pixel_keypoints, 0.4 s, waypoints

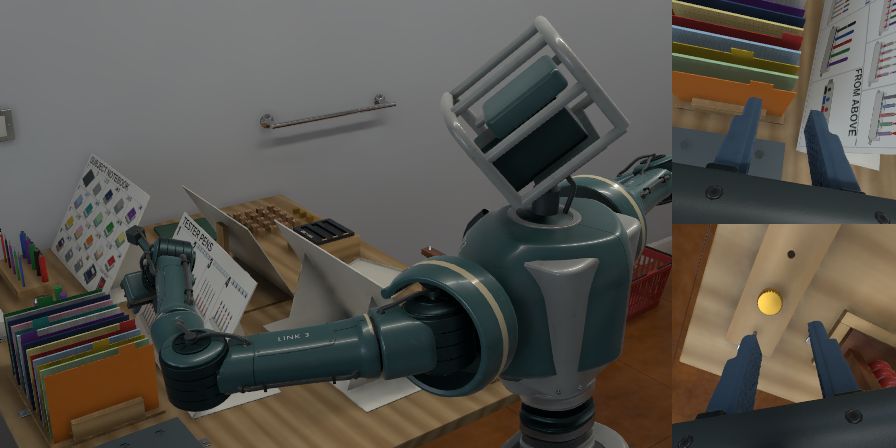R 355 201 1802, 1 92 38, -95 -11 28, 38. L -334 140 1503, -36 41 84, 85 -21 48, 35. Base. Camera 994, -1 -92 -38

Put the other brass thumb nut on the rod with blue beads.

R672589500682667502655663499 L325579500327609500298621500 B500500500
